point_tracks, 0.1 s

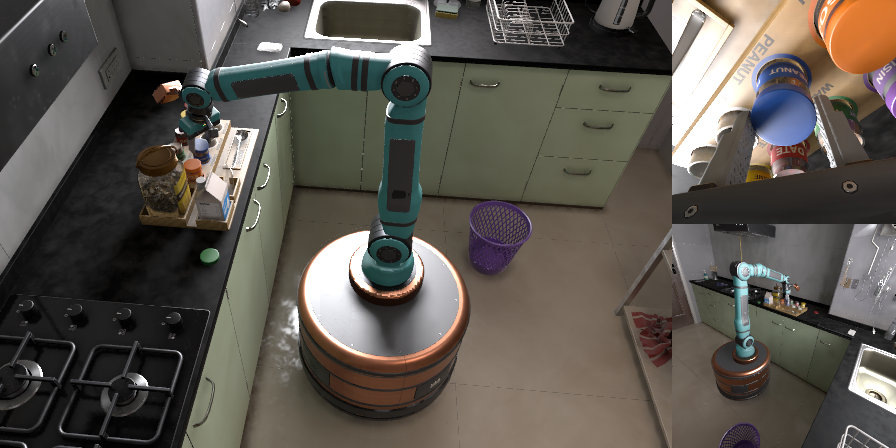R -407 -239 1627, -20 54 82, -67 53 -51, 49. Base. Camera 1953, 2 -68 -73
0: (198.7, 114.8, 1.528)
1: (208.2, 137.7, 1.644)
2: (189.7, 148.3, 1.609)
base: (0.000, 0.000, 0.000)

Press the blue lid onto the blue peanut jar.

0: (197.8, 114.7, 1.531)
1: (205.8, 138.5, 1.644)
2: (190.6, 147.2, 1.615)
